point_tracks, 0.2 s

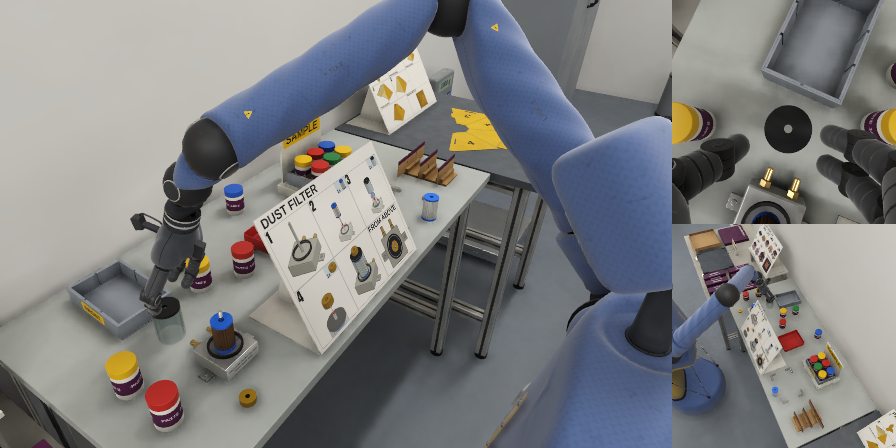R -319 128 950, -32 73 60, 28 -53 80, 63, tips 0 -43 177, 15 43 178, -15 42 178. Base. Camera 774, 1 -83 -56
0: (175.6, 245.6, 0.878)
1: (155.1, 304.6, 0.917)
2: (178.9, 276.5, 0.983)
3: (0.000, -0.043, 0.177)
4: (0.015, 0.043, 0.178)
5: (-0.015, 0.042, 0.178)
base: (0.000, 0.000, 0.000)

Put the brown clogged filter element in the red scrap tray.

0: (191.7, 243.4, 0.848)
1: (170.2, 302.0, 0.892)
2: (196.1, 275.0, 0.954)
3: (0.000, -0.041, 0.176)
4: (0.015, 0.041, 0.178)
5: (-0.015, 0.040, 0.178)
